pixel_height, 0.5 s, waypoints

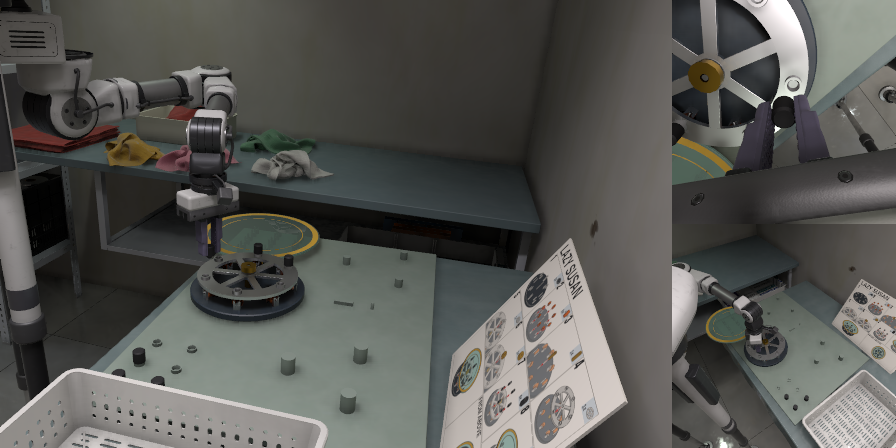R -219 453 996, 0 100 0, -70 0 -72, 18. Base. Camera 579, 2 36 93, 100 -7 0

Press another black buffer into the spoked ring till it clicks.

R217234122501486501482 B500500500
